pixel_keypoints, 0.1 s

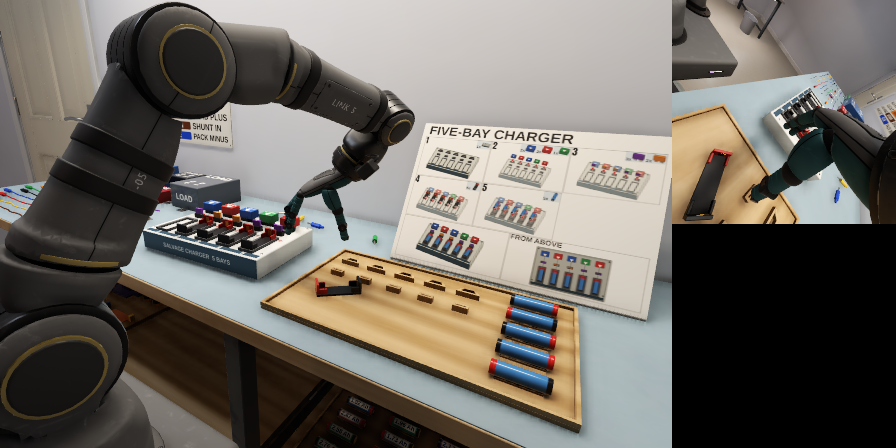R -34 13 625, -2 95 32, -96 -11 26, 81, tips 12 -10 103, 18 88 104, 3 88 105. Base. Camera 1130, 3 -95 -32

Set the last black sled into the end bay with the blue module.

R496424465525533486464530449t500500500i500500500m500500500 B500500500
